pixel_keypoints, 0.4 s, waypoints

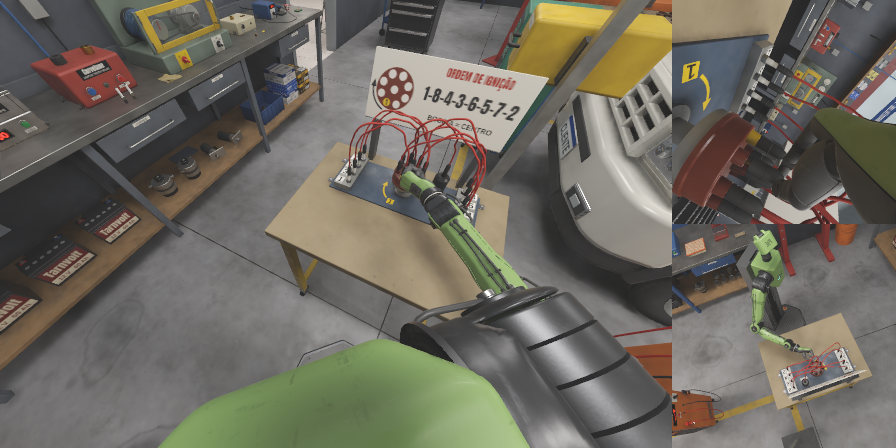R 272 -182 763, 37 -70 61, -93 -30 22, 0, tips 14 38 123, 16 57 126, 6 44 69, -10 41 60. Base. Head -18 56. Camera 701, 0 -56 -83

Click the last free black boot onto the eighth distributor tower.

R576459521584428520578426520t508542474i511455469m500500495r500501496 B500500500
